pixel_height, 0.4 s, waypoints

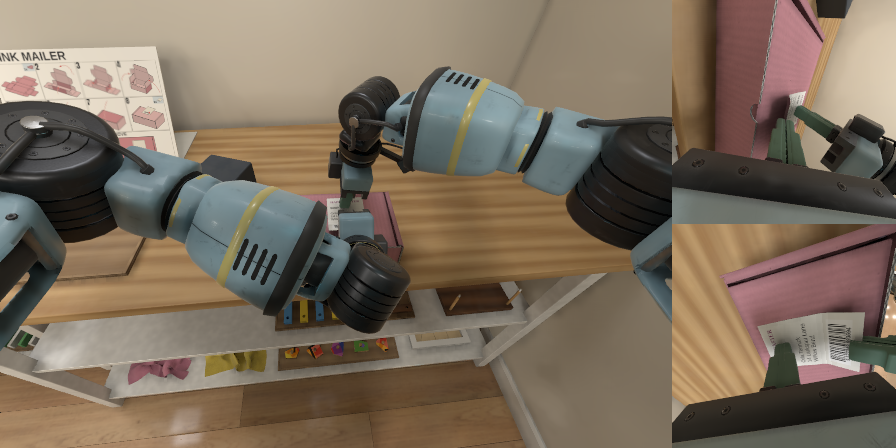R 19 378 416, -14 98 13, 2 14 -99, 0. L 23 369 331, -6 51 86, -3 -86 50, 0. Base. Head 0 47. Camera 468, 0 73 68, 100 0 0

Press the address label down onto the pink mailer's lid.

R344202085500500500501 L348230108500500500512 B500500500 E500500
